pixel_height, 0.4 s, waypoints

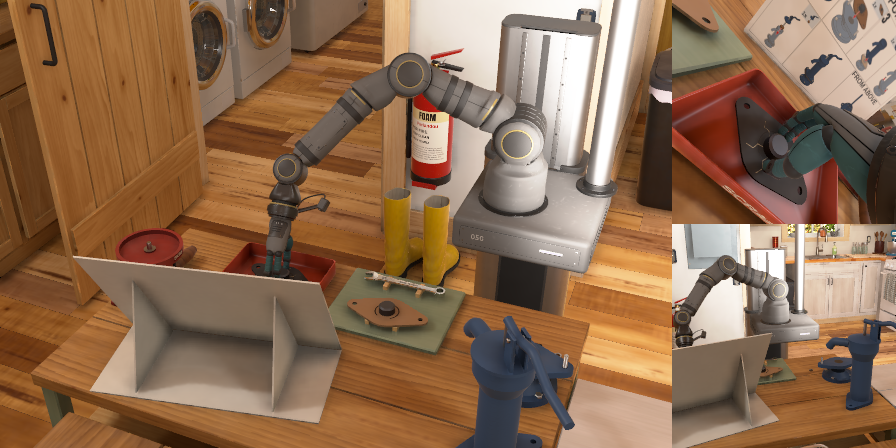R -136 1014 1435, 0 100 0, -34 0 -94, 40, tips 12 13 104, 18 66 105, 3 65 105. Base. Camera 1035, -1 53 85, 100 2 0

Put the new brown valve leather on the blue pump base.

R292258068499494498504t500498500i500502500m500502500 B500500500
